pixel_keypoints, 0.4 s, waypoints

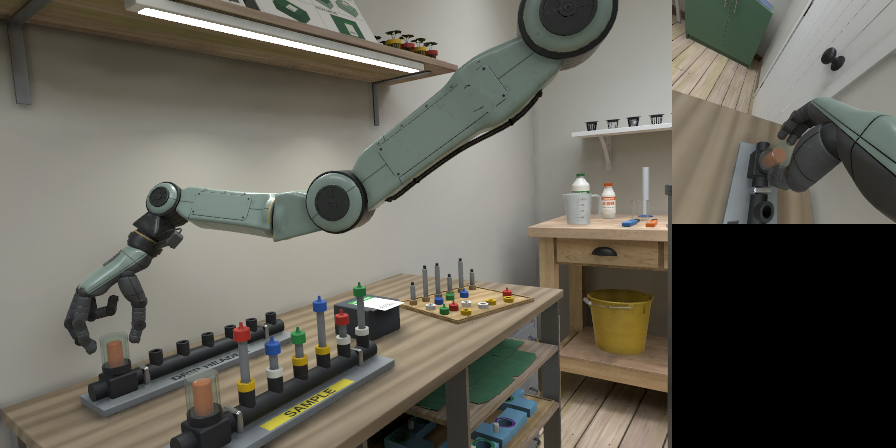R -400 204 869, 6 99 10, -89 9 -44, 52, tips 19 21 148, 31 91 150, 8 92 150, -13 49 79. Base. Camera 378, -6 -99 -10

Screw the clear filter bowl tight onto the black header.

R270570499295663496258673502t500503500i500491500m500493500r500500500 B500500500
